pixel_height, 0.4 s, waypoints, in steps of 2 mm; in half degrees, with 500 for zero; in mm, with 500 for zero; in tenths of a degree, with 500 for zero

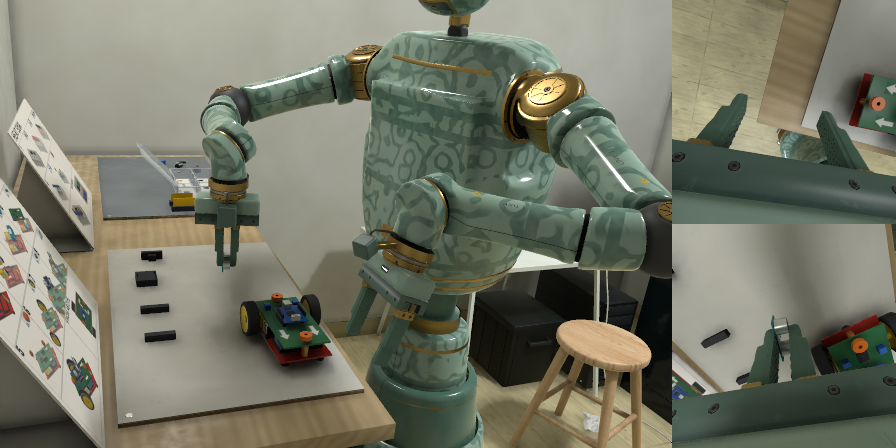R -161 453 1052, 1 100 1, 99 -1 12, 12. L 83 437 766, -31 94 -15, -41 1 91, 76. Base. Camera 1410, 3 33 94, 100 -9 0

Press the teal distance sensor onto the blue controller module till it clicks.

R260273483501579501488 L367340487 B500500500
